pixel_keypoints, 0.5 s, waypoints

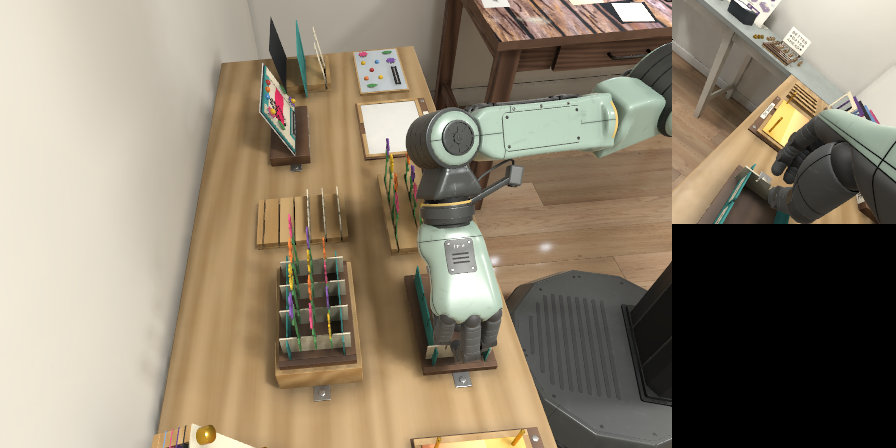R 171 147 634, 5 72 69, 9 69 -72, 13, tips 19 40 148, 30 72 149, 9 73 149, -13 49 76. Base. Camera 658, -6 -66 -75

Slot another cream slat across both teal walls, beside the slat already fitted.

R596497534588574532585605530t500500500i500500500m500500500r500499503 B500500500
